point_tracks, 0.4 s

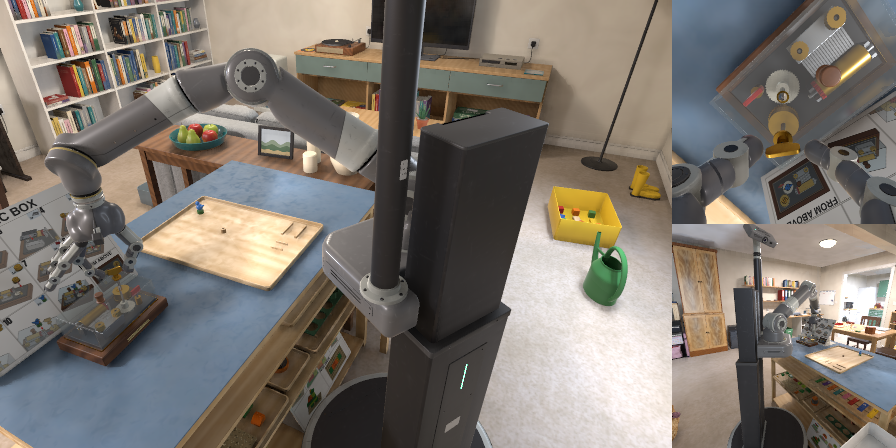R -524 103 1022, 0 84 54, -91 23 -35, 37, tips 0 -31 176, 30 124 157, 0 29 178, -30 125 157. Base. Camera 1566, 0 -84 -54
0: (96.9, 223.7, 0.958)
1: (125.1, 263.6, 1.032)
2: (98.6, 269.9, 1.012)
3: (0.000, -0.031, 0.176)
4: (0.030, 0.124, 0.157)
5: (0.000, 0.029, 0.178)
6: (-0.030, 0.125, 0.157)
base: (0.000, 0.000, 0.000)

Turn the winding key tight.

0: (96.9, 223.7, 0.956)
1: (119.7, 260.7, 1.041)
2: (103.9, 273.2, 1.001)
3: (0.000, -0.024, 0.176)
5: (0.000, 0.022, 0.178)
6: (-0.030, 0.125, 0.156)
